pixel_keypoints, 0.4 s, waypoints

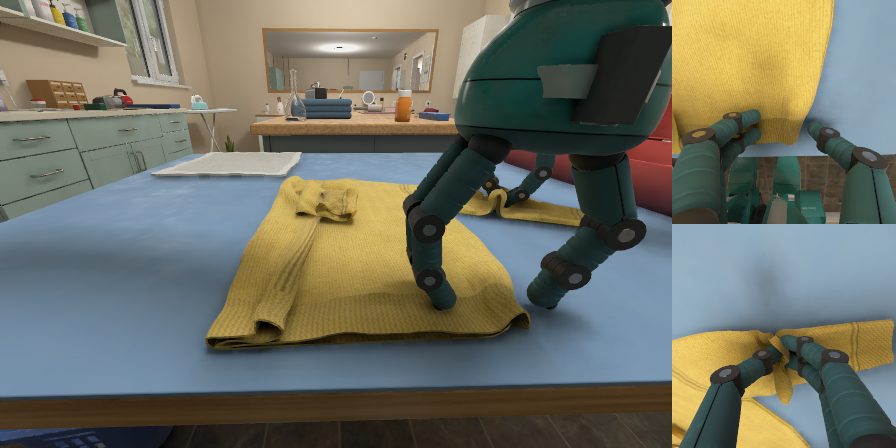R 234 -42 372, 2 91 42, 78 25 -57, 0, tips 0 -9 145, 12 4 147, -12 5 146. L 104 39 180, -4 91 40, 99 8 -6, 51, tips 0 35 145, 12 -34 146, -12 -33 147. Base. Head 0 24. Camera 131, 0 -91 -41

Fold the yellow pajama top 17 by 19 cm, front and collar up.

R689316504658456503674459503t500522488i500483491m500484492 L714305524705604517592587517t500500500i500500500m500500500 B500500500 E500499
